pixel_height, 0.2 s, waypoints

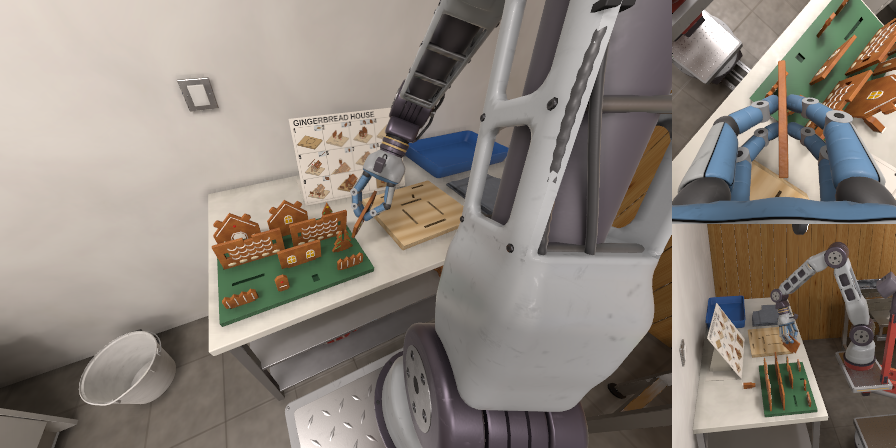R 72 363 424, -34 88 -33, -88 -17 45, 3, tips 18 -10 146, 18 9 146, -18 10 146, -18 -9 146. Base. Camera 531, 0 69 72, 100 0 0

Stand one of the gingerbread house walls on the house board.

R379203169502482490497t500508496i500488494m500487494r500513494 B500500500
